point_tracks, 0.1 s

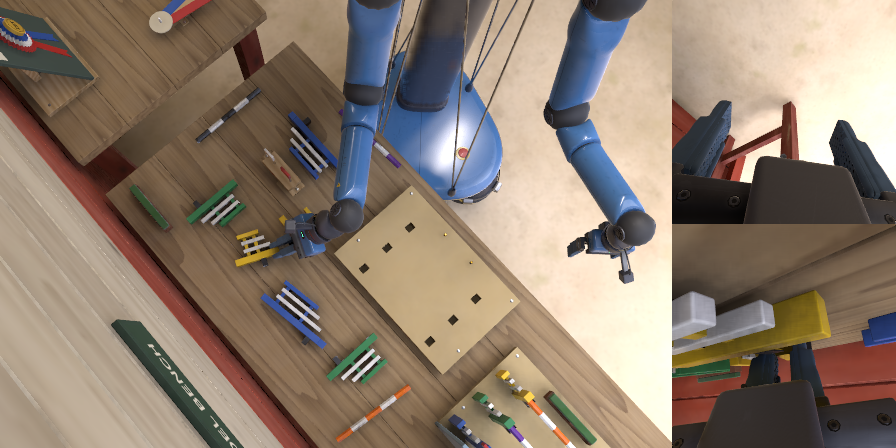R -139 62 1499, -73 36 58, 32 93 -17, 15. L 629 67 1524, 0 26 97, 100 4 0, 94. Base. Camera 1506, 0 -18 -98
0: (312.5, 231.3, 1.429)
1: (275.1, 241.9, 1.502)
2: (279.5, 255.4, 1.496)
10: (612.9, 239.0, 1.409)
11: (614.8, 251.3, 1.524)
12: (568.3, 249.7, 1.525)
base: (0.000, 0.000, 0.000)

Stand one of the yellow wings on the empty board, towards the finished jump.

0: (312.6, 230.8, 1.422)
1: (276.0, 244.4, 1.494)
2: (278.5, 252.2, 1.491)
10: (612.9, 239.0, 1.409)
11: (614.8, 251.4, 1.524)
12: (568.3, 249.7, 1.525)
